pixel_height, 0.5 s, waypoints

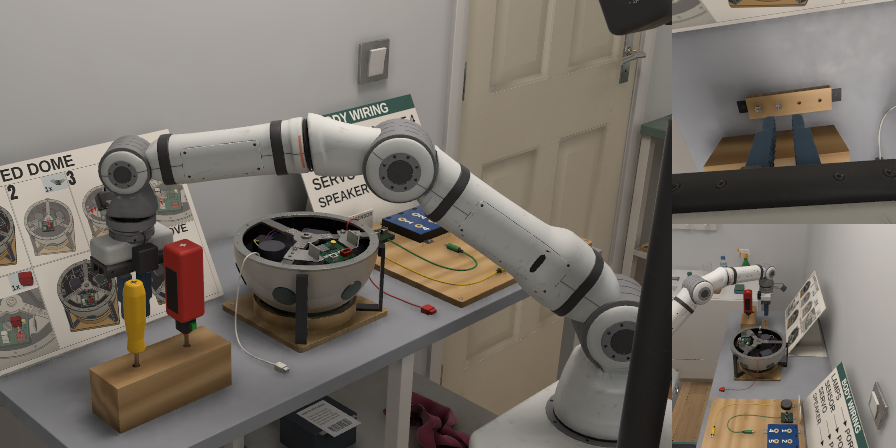R -273 697 1334, 0 100 0, 75 0 66, 16. Base. Camera 795, 1 38 92, 100 -3 0

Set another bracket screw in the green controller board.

R135354029500495500500 B500500500
